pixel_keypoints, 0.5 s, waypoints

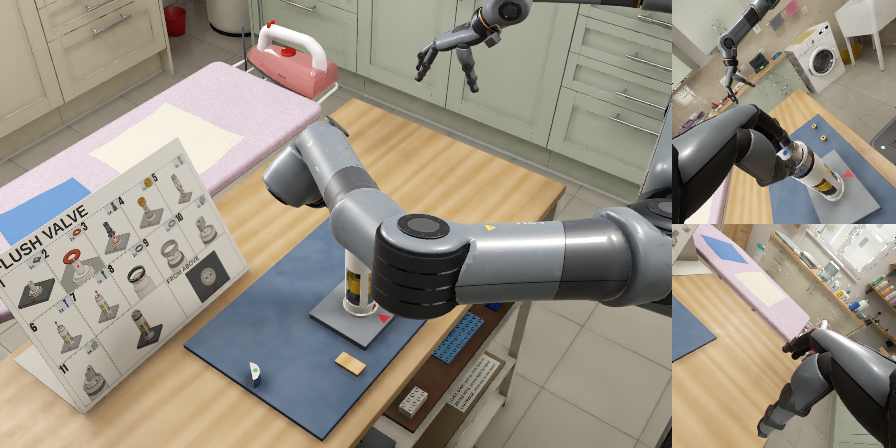R 234 -303 1577, 0 74 68, -89 -31 34, 96, tips 17 -13 122, 29 106 123, 6 107 125, -18 107 121. L 38 2 1256, 10 66 74, -63 62 -47, 17, tips 17 -31 123, 25 -65 125, 6 -64 124, -14 -43 56. Base. Camera 1940, 0 -74 -68

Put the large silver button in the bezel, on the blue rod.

R615206500 L512432501517512505524498499t500491498i500505499m500503499r500501500 B500500500
